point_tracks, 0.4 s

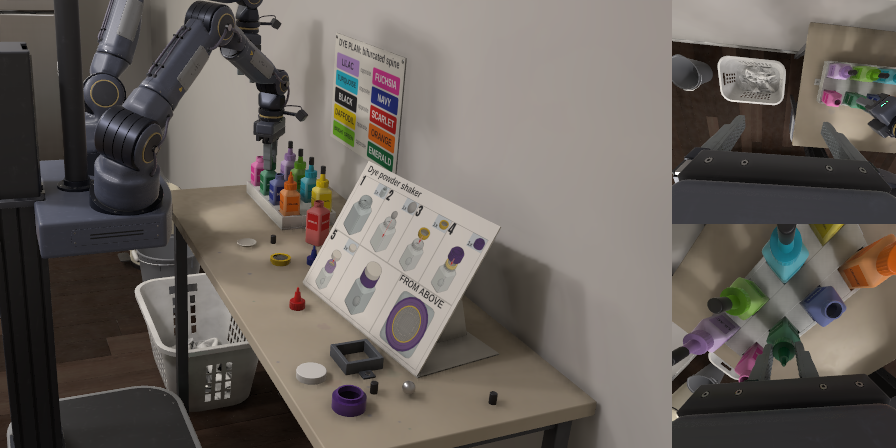R -179 -165 2151, -6 93 36, -24 33 -91, 31. L -259 -434 2297, -6 93 36, 39 35 -85, 110. Base. Camera 1582, 6 -93 -36
0: (270.3, 119.0, 2.108)
1: (272.0, 159.8, 2.174)
2: (266.0, 164.7, 2.127)
10: (246.7, 31.4, 2.254)
11: (252.8, 77.8, 2.242)
12: (239.4, 69.4, 2.352)
base: (0.000, 0.000, 0.000)

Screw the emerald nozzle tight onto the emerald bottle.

0: (270.1, 119.7, 2.108)
1: (272.5, 162.7, 2.154)
2: (265.4, 163.2, 2.146)
10: (246.8, 31.5, 2.254)
11: (252.9, 77.9, 2.242)
12: (239.5, 69.4, 2.352)
